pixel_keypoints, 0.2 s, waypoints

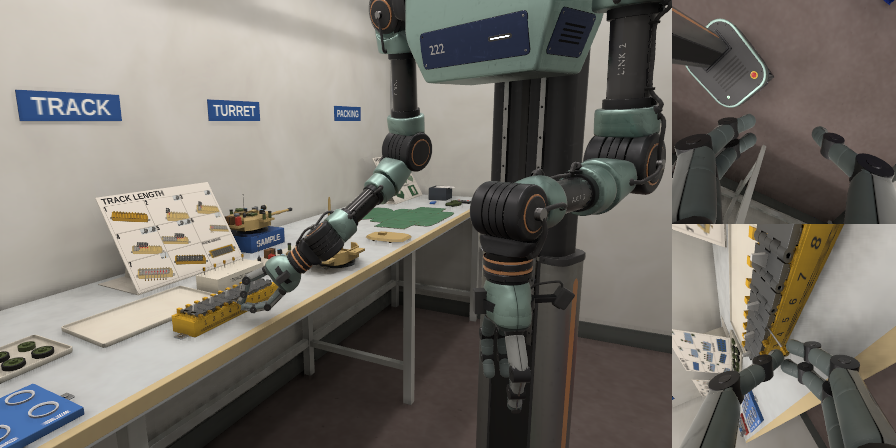R -210 182 1112, -78 61 12, 62 76 19, 0, tips 0 -9 145, 12 11 147, -12 3 145. L 227 211 639, 6 97 22, -6 22 -97, 62, tips 0 40 146, 12 -39 147, -12 -39 147. Base. Camera 441, -3 -98 -20

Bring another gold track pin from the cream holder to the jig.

R449569500406608500413622501t500495500i500504500m500505500 L669608500675758504659712497t500500500i500501500m500500500 B500500500
